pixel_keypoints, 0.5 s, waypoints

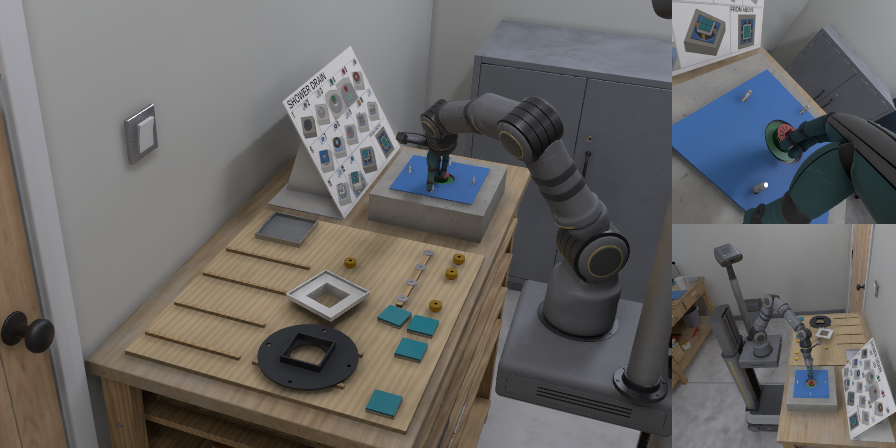R 220 -100 1862, -8 86 50, 35 -44 82, 65, tips 13 1 104, 18 78 105, 4 78 105. Base. Camera 947, 2 -86 -50

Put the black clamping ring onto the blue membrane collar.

R605339491593426490603402493t500500500i500499500m500501500 B500500500
